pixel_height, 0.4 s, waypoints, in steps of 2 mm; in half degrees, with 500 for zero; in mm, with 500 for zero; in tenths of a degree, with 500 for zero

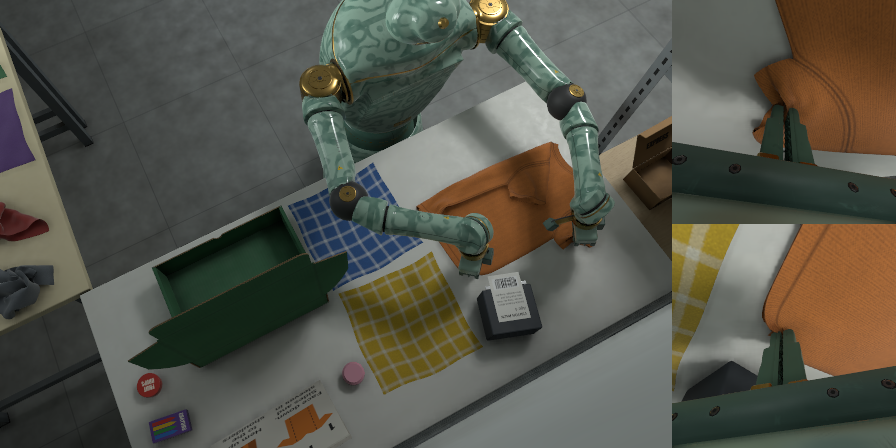R 290 1394 431, 20 98 -9, 31 2 95, 2. L 561 1395 514, 18 98 -1, 6 0 100, 4. Base. Camera 2210, -4 93 37, 100 5 0

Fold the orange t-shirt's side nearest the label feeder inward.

R474267409499496500498 L577233410500500500502 B500500500
